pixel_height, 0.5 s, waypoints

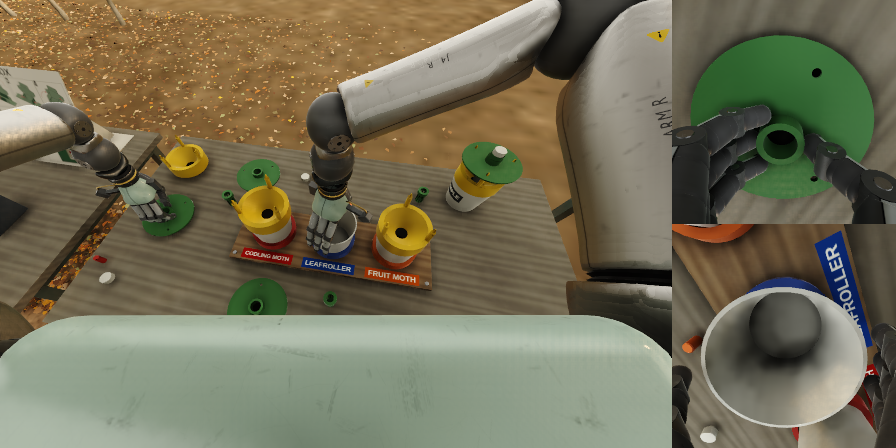R -7 511 294, 0 100 3, -50 2 -86, 126, tips 0 -84 140, 23 75 145, 0 79 144, -23 74 145. L -538 594 388, 0 100 0, -18 0 98, 33, tips 0 23 144, 23 -19 145, 0 -27 147, -23 -20 145. Base. Head 0 60. Camera 626, 0 87 50, 100 0 0

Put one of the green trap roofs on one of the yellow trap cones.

R338230164498501500481t500522505i500486501m500483502r500487501 L176193104500486500485t500493498i500501500m500511498r500501500 B500500500
